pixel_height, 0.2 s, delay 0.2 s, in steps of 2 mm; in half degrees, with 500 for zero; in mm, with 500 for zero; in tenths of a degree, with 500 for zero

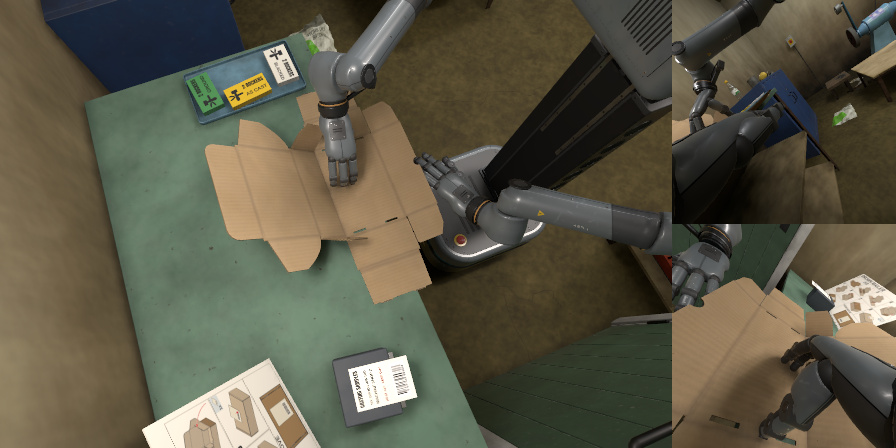R 11 839 413, -1 100 -2, 15 -2 -99, 85, tips 17 -4 123, 28 97 124, 6 96 125, -17 98 121. L 251 921 374, -25 93 28, 61 37 -69, 27, tips 58 -103 74, 33 -141 99, 6 -153 101, -22 -143 98. Base. Camera 1657, -1 96 29, 100 1 0

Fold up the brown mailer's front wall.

R343162403503500499501t498502500i500500500m500507501r500501500 L434184396498500497501i500498496m500500500r500500500 B500500500
